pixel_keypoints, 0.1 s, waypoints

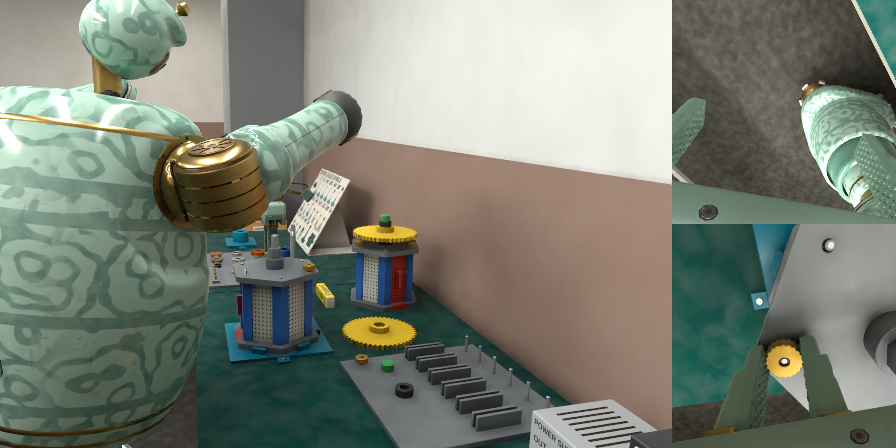R -148 65 1212, -2 98 20, 31 19 -93, 25. L -517 -102 1282, -2 98 20, 83 13 -54, 110. Base. Camera 487, 1 -98 -20

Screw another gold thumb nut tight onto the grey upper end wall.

R434462500431535504436544496 L283360500303439500270432500 B500500500
